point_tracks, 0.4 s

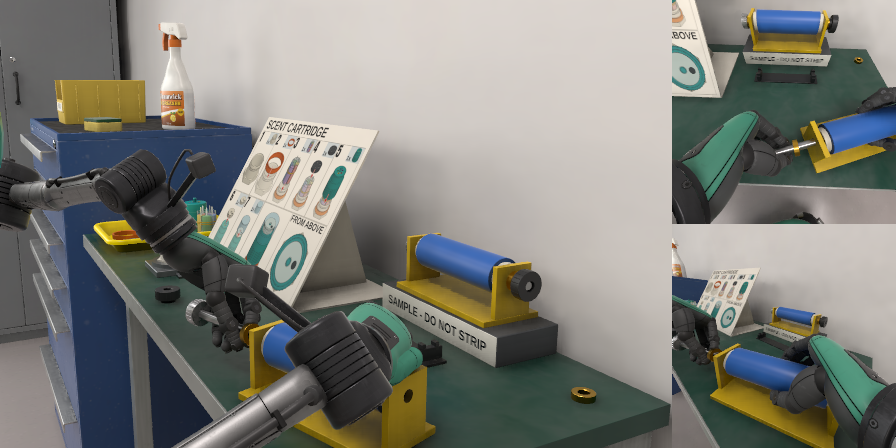R 5 148 705, -25 57 78, 61 -54 59, 40, tips 14 19 124, 21 77 125, 3 73 125, -13 68 121, -28 71 109. L -110 132 813, 25 91 -34, -65 -10 -75, 0, tips 14 -41 124, 20 -52 126, 4 -50 124, -12 -47 121, -28 -48 109. Base. Camera 342, 0 -98 -20
0: (374.7, 313.2, 0.611)
1: (321.1, 389.7, 0.687)
2: (357.2, 350.1, 0.722)
3: (0.014, 0.019, 0.124)
4: (0.021, 0.077, 0.125)
5: (0.003, 0.073, 0.125)
6: (-0.013, 0.068, 0.121)
7: (-0.028, 0.071, 0.109)
10: (220.5, 241.9, 0.853)
11: (233.5, 336.9, 0.806)
12: (246.5, 336.5, 0.821)
13: (0.014, -0.041, 0.124)
14: (0.020, -0.052, 0.126)
15: (0.004, -0.050, 0.124)
16: (-0.012, -0.047, 0.121)
17: (-0.028, -0.048, 0.109)
base: (0.000, 0.000, 0.000)

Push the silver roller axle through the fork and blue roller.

0: (374.6, 312.4, 0.610)
1: (325.4, 383.7, 0.691)
2: (352.7, 353.9, 0.717)
3: (0.017, 0.048, 0.117)
4: (0.020, 0.060, 0.122)
5: (0.004, 0.064, 0.123)
6: (-0.012, 0.068, 0.120)
10: (228.8, 243.1, 0.840)
11: (242.8, 339.7, 0.792)
12: (255.8, 339.3, 0.807)
13: (0.016, -0.050, 0.121)
14: (0.020, -0.044, 0.123)
16: (-0.012, -0.048, 0.121)
